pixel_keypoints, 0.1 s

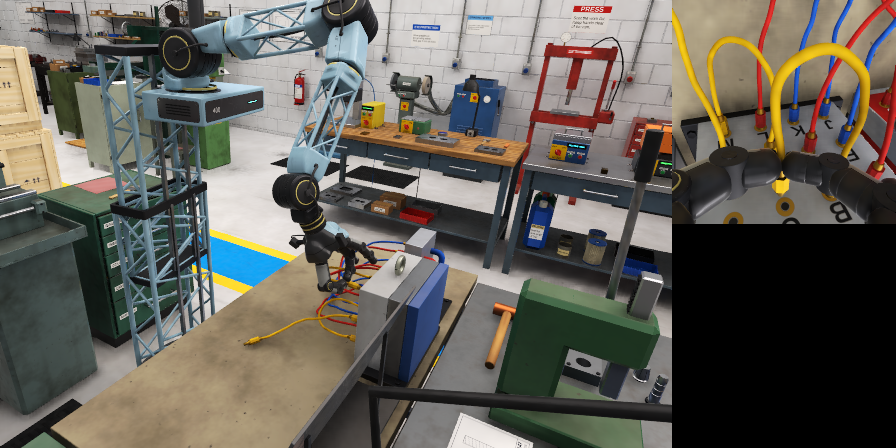R 25 148 1116, 42 80 44, 48 -60 64, 0, tips 0 -14 158, 30 96 176, 0 8 161, -30 95 175. Base. Camera 746, 5 -92 -40

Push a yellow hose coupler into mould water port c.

R489531500508590499512582499t500508495i500500500m500486492r500501500 B500500500
